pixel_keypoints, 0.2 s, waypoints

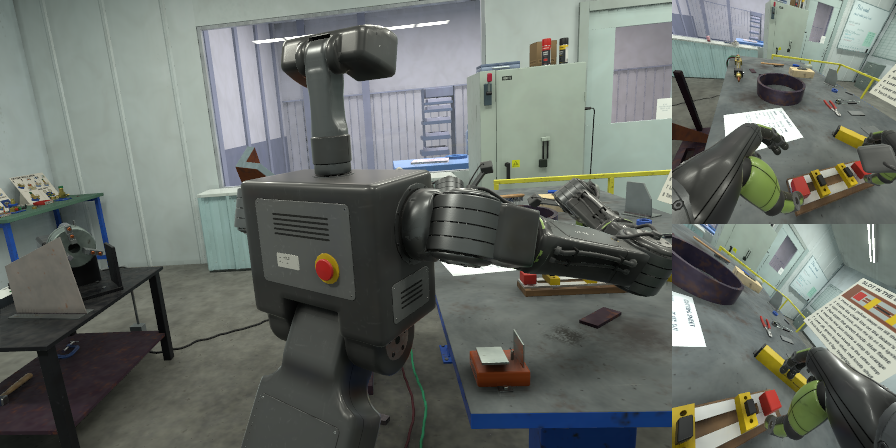R 646 51 1140, 34 85 40, 67 -52 53, 62, tips 15 8 124, 24 86 125, 6 86 125, -10 40 66, -22 39 59. L 430 21 1164, 76 64 7, -10 22 -97, 63, tips 15 -8 124, 24 -85 126, 6 -86 125, -10 -40 66, -22 -39 60. Base. Camera 1382, -9 -97 -22

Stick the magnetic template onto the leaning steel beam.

R746466508752543495760514506t500500500i500500500m500500500 L632472502671523502663510502
